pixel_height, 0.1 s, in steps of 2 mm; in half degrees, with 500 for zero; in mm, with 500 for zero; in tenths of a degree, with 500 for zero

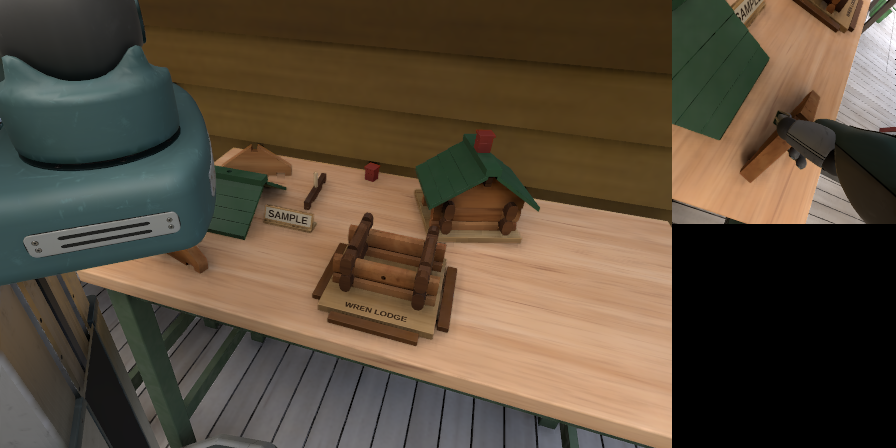R -392 507 690, -50 80 34, 66 60 -45, 0, tips 59 87 74, 22 57 86, 5 58 90. Base. Camera 1375, 1 57 82, 100 -2 0

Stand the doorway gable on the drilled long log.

R140230434t491504497i500500500m500500500
